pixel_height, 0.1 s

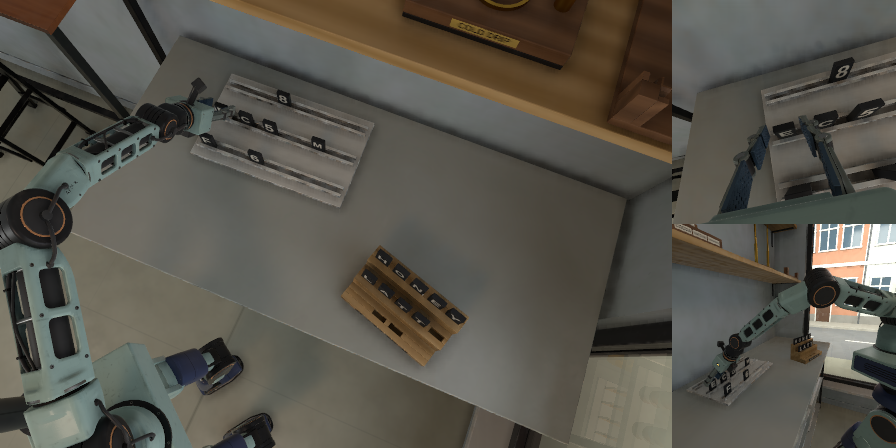R -302 1066 647, 23 76 60, 93 1 -37, 54. Base. Camera 1147, 1 96 29, 100 -1 0

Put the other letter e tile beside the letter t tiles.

R218106081500500500472
